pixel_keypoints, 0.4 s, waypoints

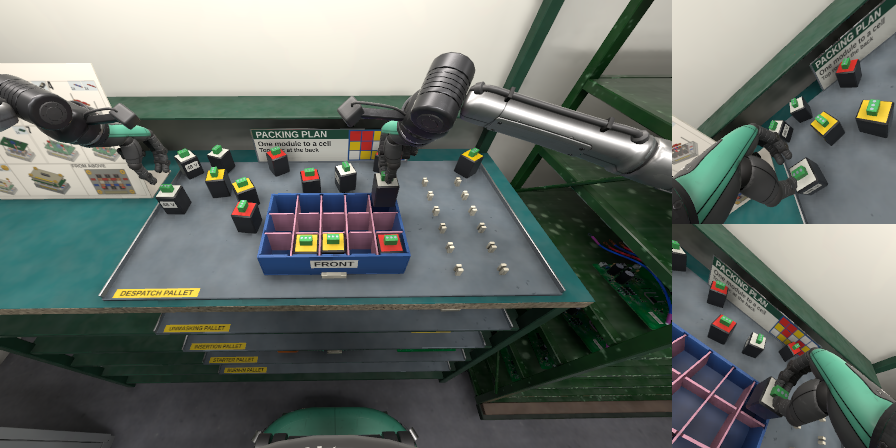R 103 -100 502, 1 64 77, -3 -77 64, 9, tips 15 34 124, 23 58 125, 6 58 125, -10 43 56, -22 42 51. L -393 -112 555, -1 66 75, -2 75 -66, 25, tips 15 -27 124, 24 -67 125, 7 -67 125, -10 -40 66, -21 -39 60. Base. Head -1 43. Camera 461, 0 -66 -75

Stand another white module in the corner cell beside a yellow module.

R557360551549445547547435535t501520493i498489496m499490495r500500500l501499501 L297366549325447546331431536t500495500i500504500m500504500r500500500l501500500 B500500500
